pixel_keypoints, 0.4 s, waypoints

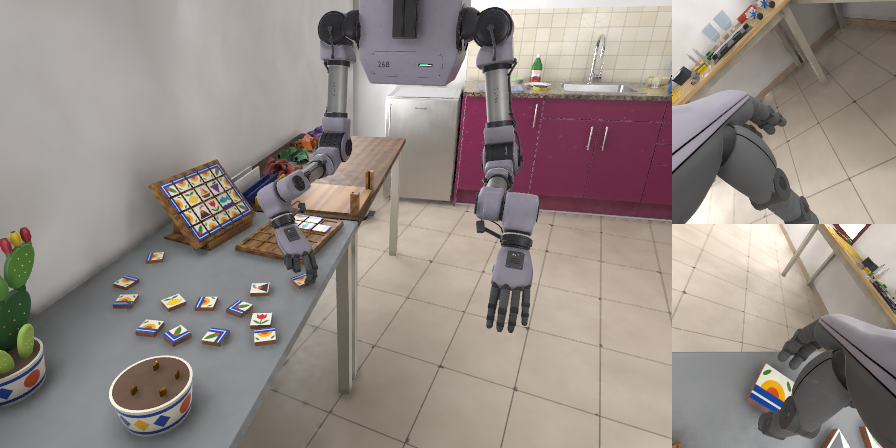R -93 135 1270, 2 91 42, 58 33 -74, 63, tips 15 8 124, 24 86 126, 5 86 125, -11 40 66, -27 38 59. L 354 186 1010, 2 91 41, 39 -39 84, 96, tips 15 12 123, 26 -105 124, 5 -106 125, -16 -106 122, -40 -102 103. Base. Camera 676, -2 -91 -41

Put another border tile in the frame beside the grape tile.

R463521506460573499472586512t500512500i499488500m500487500r500500500l500500500 L667553500 B500500500
